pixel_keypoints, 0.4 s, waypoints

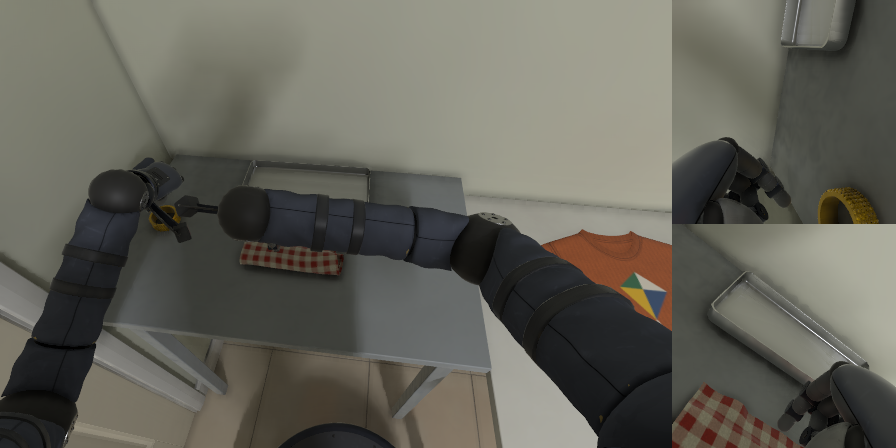R -111 23 639, 0 61 79, 16 -78 61, 18, tips 15 24 124, 15 70 125, 6 43 74, -10 41 66, -21 39 60. L -375 -53 699, -57 28 77, -41 72 -57, 17, tips 15 -24 124, 15 -70 126, 7 -44 74, -10 -40 66, -22 -39 59. Base. Camera 582, 0 -62 -79

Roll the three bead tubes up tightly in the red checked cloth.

R433453500441526503445507498t500501500i500499500m499500500r500500500l500500500 L331431500314472499326453499t500500500i500500500m500500500r500500500l500500500 B500500500
